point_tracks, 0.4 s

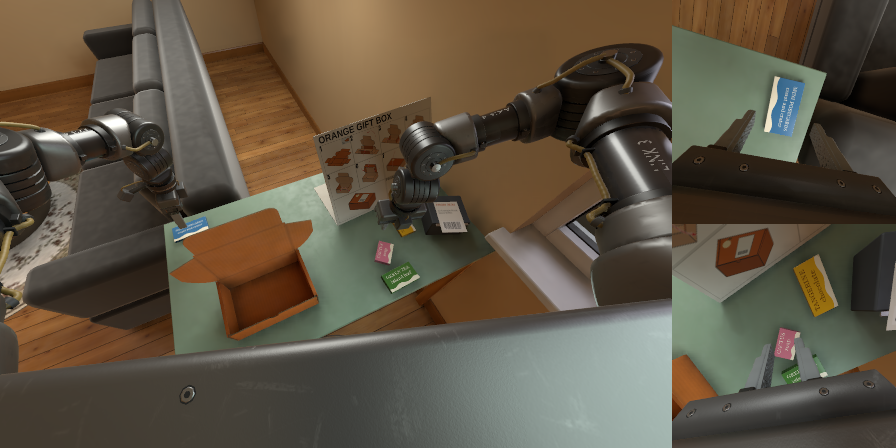R 153 2 677, -3 37 93, 99 -14 9, 29. L -484 -30 747, -15 60 79, -46 -75 48, 77. Base. Head -6 58. Camera 708, 0 -53 -85
0: (401.6, 204.5, 0.565)
1: (381.0, 224.8, 0.674)
2: (397.9, 222.3, 0.679)
10: (162.9, 185.5, 0.653)
11: (176.7, 202.2, 0.770)
12: (181.2, 225.0, 0.724)
base: (0.000, 0.000, 0.000)
head: (-0.104, 1.013)

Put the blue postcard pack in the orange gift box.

0: (401.6, 204.4, 0.566)
1: (381.0, 224.7, 0.675)
2: (397.9, 222.2, 0.679)
10: (177.0, 197.3, 0.703)
11: (188.0, 211.3, 0.820)
12: (192.9, 232.7, 0.776)
